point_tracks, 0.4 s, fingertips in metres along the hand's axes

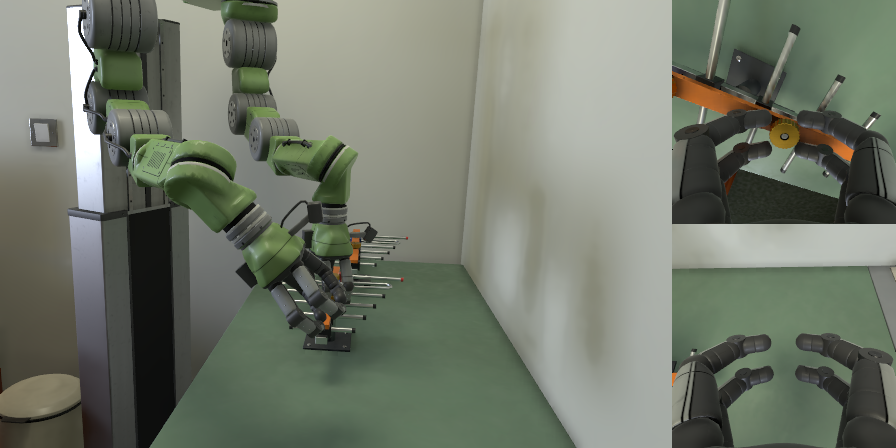R -2 124 717, 67 73 13, -4 20 -98, 22, tips 19 -19 131, 18 19 131, -18 19 131, -18 -19 131. L -16 141 987, -4 98 20, 33 21 -92, 23, tips 19 19 131, 18 -20 131, -18 -20 131, -18 19 130. Base. Camera 444, 4 -98 -20
0: (271.4, 251.1, 0.702)
1: (334.4, 311.1, 0.737)
2: (333.1, 323.0, 0.696)
3 thumb: (0.019, -0.019, 0.131)
4 index: (0.018, 0.019, 0.131)
5 middle: (-0.018, 0.019, 0.131)
6 ring: (-0.018, -0.019, 0.131)
10: (328.5, 236.3, 0.962)
11: (329.8, 304.6, 0.967)
12: (322.5, 296.7, 1.007)
13 thumb: (0.019, 0.019, 0.131)
14 index: (0.018, -0.020, 0.131)
15 middle: (-0.018, -0.020, 0.131)
16 ring: (-0.018, 0.019, 0.130)
base: (0.000, 0.000, 0.000)

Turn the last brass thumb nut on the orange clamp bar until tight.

0: (271.4, 250.8, 0.702)
1: (334.3, 310.8, 0.738)
2: (333.1, 322.8, 0.696)
3 thumb: (0.019, -0.020, 0.131)
10: (326.3, 213.8, 0.965)
11: (328.0, 282.3, 0.968)
12: (320.1, 274.6, 1.011)
13 thumb: (0.019, 0.022, 0.131)
14 index: (0.018, -0.022, 0.131)
15 middle: (-0.018, -0.022, 0.131)
16 ring: (-0.018, 0.022, 0.130)
